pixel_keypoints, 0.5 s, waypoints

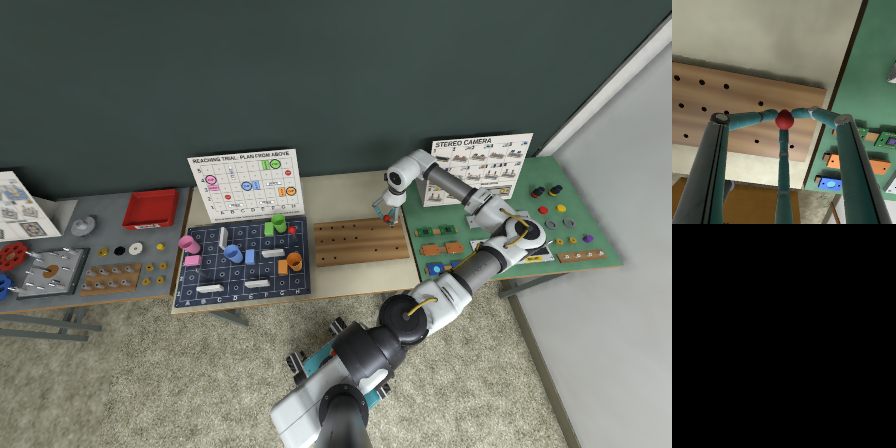R 209 -27 1065, 0 46 89, 97 22 -11, 24, tips 0 -17 199, 16 10 200, -17 10 199. Base. Head -36 62. Camera 1029, 0 -46 -89

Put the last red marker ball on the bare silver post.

R527459420520483427527486429t500513496i482488493m518489493 B500500500 E501500
